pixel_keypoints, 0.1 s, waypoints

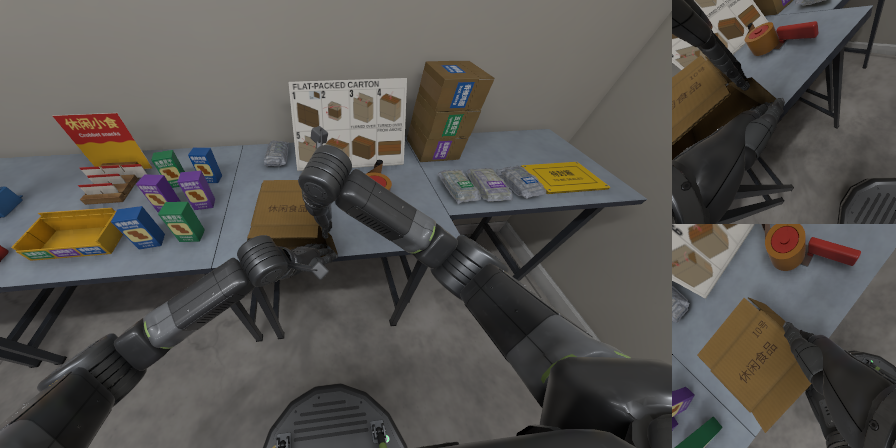R -100 -28 596, -77 24 60, 64 19 74, 23, tips 55 104 74, 26 138 103, 4 145 110, -17 140 102, -39 121 88. L -53 148 631, 16 76 63, -32 64 -69, 26, tips 55 -104 74, 32 -137 103, 4 -153 102, -18 -146 96, -40 -123 85. Base. Head -6 46. Camera 1373, 1 -66 -75

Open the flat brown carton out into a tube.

R495460501449479496466486505t500500500i501505494m500503497r497499500l500502497 L469537517476597510482579503t501500501i501495495m496507507r500500500l500500500 B500500500 E498500
